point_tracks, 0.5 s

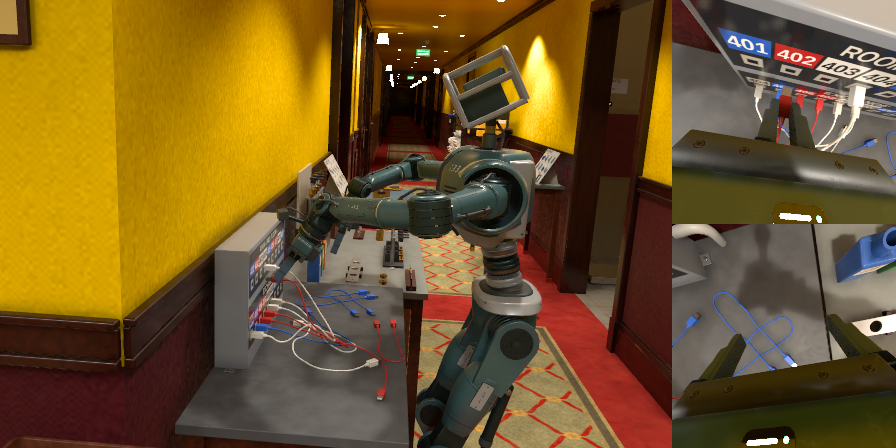R 0 71 2070, -37 90 22, 9 -20 98, 110. L -137 125 1520, -59 78 21, 9 -20 98, 15. Base. Camera 645, 4 -98 -20
0: (348.6, 211.6, 2.043)
1: (333.3, 249.3, 2.006)
2: (336.7, 240.0, 2.133)
10: (307.4, 236.1, 1.494)
11: (280.0, 272.4, 1.536)
12: (277.4, 276.4, 1.503)
base: (0.000, 0.000, 0.000)

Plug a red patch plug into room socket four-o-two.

0: (348.7, 211.6, 2.043)
1: (333.4, 249.3, 2.006)
2: (336.7, 240.0, 2.133)
10: (301.9, 235.7, 1.495)
11: (274.0, 272.8, 1.530)
12: (272.5, 275.1, 1.511)
